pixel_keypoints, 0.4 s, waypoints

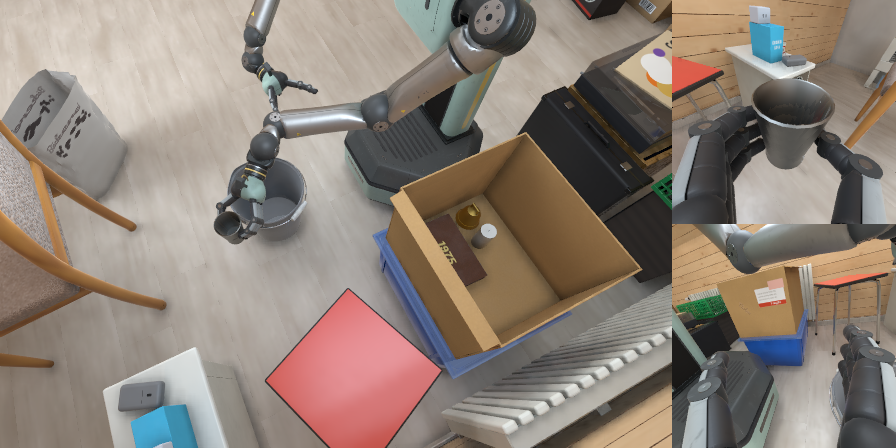R -132 -396 1245, 66 71 -24, -75 65 -14, 126, tips 0 -75 145, 23 74 147, 0 74 147, -23 74 147. L -269 14 1002, -33 94 -4, -93 -33 15, 51, tips 0 40 145, 23 -31 146, 0 -29 146, -23 -28 146. Camera 1465, -1 -40 -92

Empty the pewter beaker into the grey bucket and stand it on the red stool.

R437286500476300500443340500 L411463458396532450418534458t500476495i500513497m500512498r500511498
